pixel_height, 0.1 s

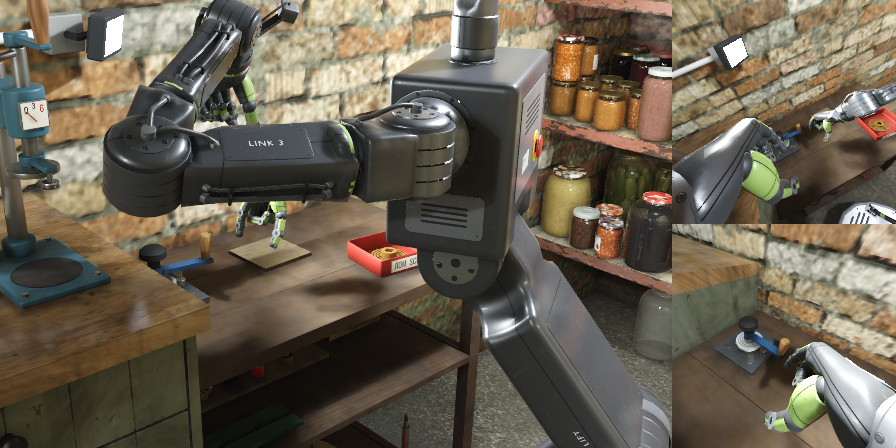R -148 623 1501, -26 90 -35, -81 0 59, 47, tips 15 4 124, 15 90 126, 7 43 74, -10 41 66, -21 39 60. L -142 347 1270, 25 95 21, 61 1 -79, 25, tips 15 -19 124, 15 -75 125, 6 -44 74, -10 -40 66, -21 -39 60. Base. Camera 750, 0 37 93, 100 -1 0

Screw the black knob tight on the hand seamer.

done
